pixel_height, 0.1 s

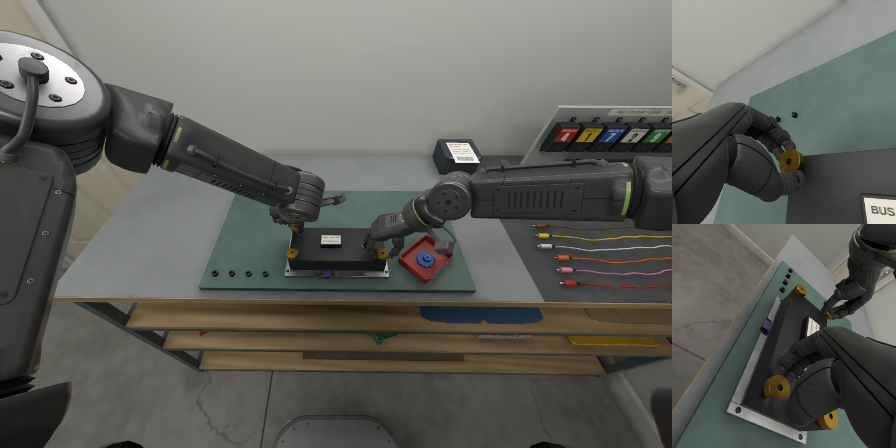R 102 468 323, 2 100 0, -98 2 20, 20, tips 13 22 105, 20 54 105, 6 54 106, -8 33 55, -18 33 49. L -97 467 400, 0 100 -1, 53 0 -85, 19, tips 14 -24 104, 20 -56 105, 5 -55 105, -8 -34 52, -17 -33 47. Base. Head 0 49. Camera 557, 0 75 66, 100 0 0

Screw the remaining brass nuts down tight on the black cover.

R381253091500546502484t501514496i499492498m499491497r500500498l500500499 L295225091501545499485t500487496i499507498m500508497r500500499l500500498 B500500500 E500500
